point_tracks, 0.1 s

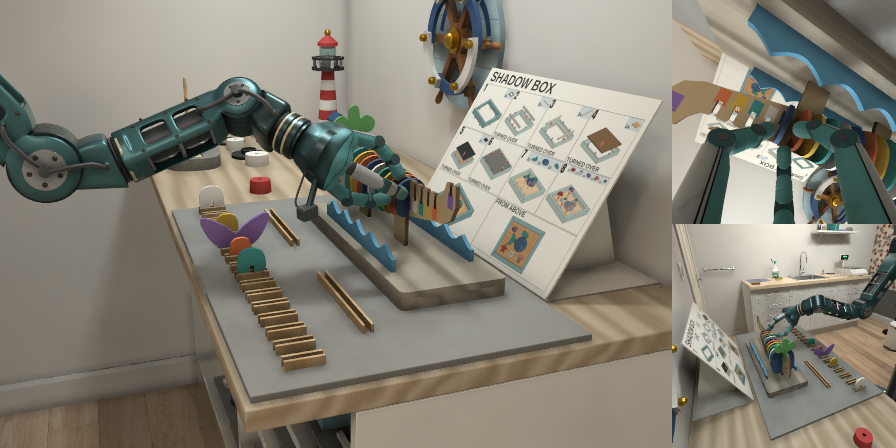R 80 -53 1023, 81 37 45, -35 -32 88, 26, tips 0 -21 153, 18 11 152, -19 11 153. Base. Camera 406, 0 -95 -32
0: (322.4, 151.4, 0.969)
1: (397.3, 190.6, 1.003)
2: (384.0, 181.8, 1.044)
3: (0.000, -0.021, 0.153)
4: (0.018, 0.011, 0.152)
5: (-0.019, 0.011, 0.153)
base: (0.000, 0.000, 0.000)

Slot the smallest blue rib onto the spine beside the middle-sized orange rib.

0: (302.3, 146.4, 0.973)
1: (376.1, 184.4, 1.012)
2: (366.4, 177.9, 1.043)
3: (0.000, -0.016, 0.151)
4: (0.012, 0.008, 0.150)
5: (-0.011, 0.006, 0.150)
